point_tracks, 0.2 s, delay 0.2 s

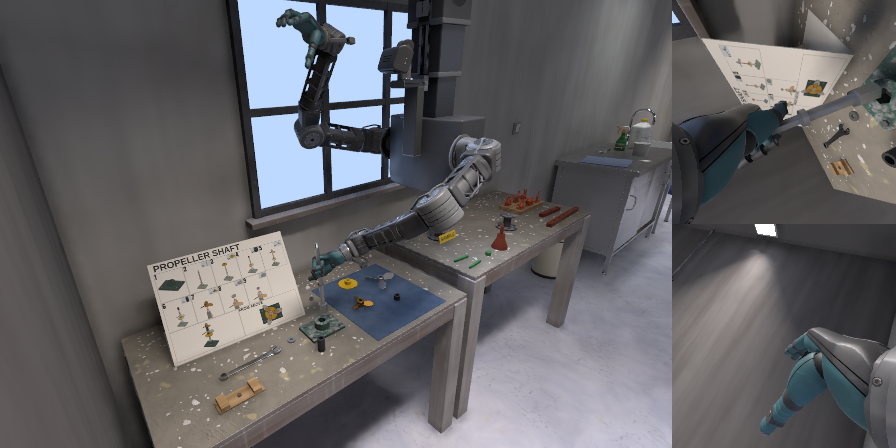R -97 -468 942, -29 83 -48, -36 -56 -75, 96, tips 15 -12 123, 21 106 124, 4 106 125, -13 107 122. L -76 200 1218, -43 69 -58, 85 10 -52, 0, tips 54 -100 78, 23 -46 56, 5 -44 53, -12 -42 47. Base. Camera 851, -3 -93 -37
0: (312.4, 17.7, 1.000)
1: (306.8, 63.0, 0.985)
2: (287.4, 21.3, 0.899)
3: (0.015, -0.012, 0.123)
4: (0.021, 0.106, 0.124)
5: (0.004, 0.106, 0.125)
6: (-0.013, 0.107, 0.122)
10: (328.3, 256.0, 1.288)
11: (314.9, 283.0, 1.213)
12: (310.1, 281.9, 1.223)
13: (0.054, -0.100, 0.078)
14: (0.023, -0.046, 0.056)
15: (0.005, -0.044, 0.053)
16: (-0.012, -0.042, 0.047)
base: (0.000, 0.000, 0.000)

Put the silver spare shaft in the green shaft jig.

0: (312.3, 17.6, 1.000)
1: (306.7, 62.9, 0.985)
2: (287.3, 21.2, 0.898)
10: (328.7, 257.4, 1.285)
11: (314.2, 284.2, 1.211)
12: (309.4, 283.0, 1.222)
14: (0.023, -0.048, 0.055)
15: (0.005, -0.046, 0.053)
16: (-0.013, -0.044, 0.046)
